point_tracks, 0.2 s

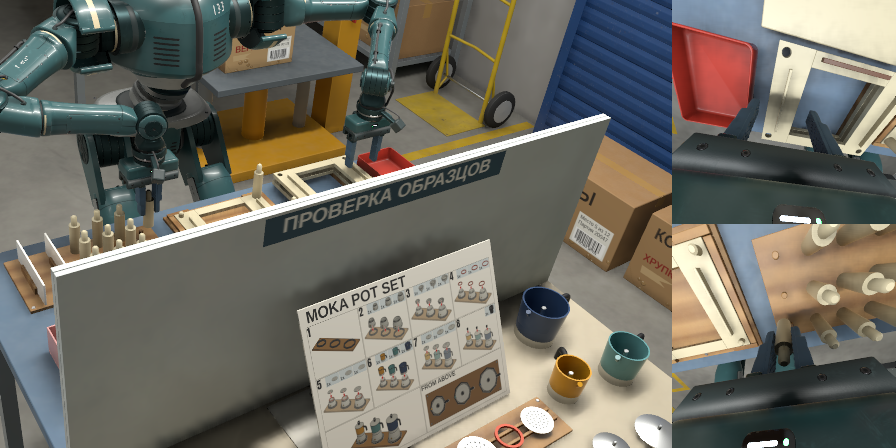R -395 -35 1662, -15 80 58, -80 25 -54, 21. L 62 -160 1938, -14 81 58, -80 25 -55, 66. Base. Camera 1067, 14 -80 -58
0: (148.1, 157.9, 1.592)
1: (156.6, 204.0, 1.673)
2: (138.5, 208.5, 1.651)
10: (368.4, 114.7, 1.868)
11: (346.6, 161.5, 1.914)
12: (373.9, 154.3, 1.961)
base: (0.000, 0.000, 0.000)

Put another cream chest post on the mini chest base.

0: (170.4, 162.3, 1.580)
1: (175.5, 209.0, 1.658)
2: (162.0, 212.5, 1.641)
10: (368.6, 115.1, 1.869)
11: (346.7, 161.8, 1.914)
12: (374.0, 154.6, 1.961)
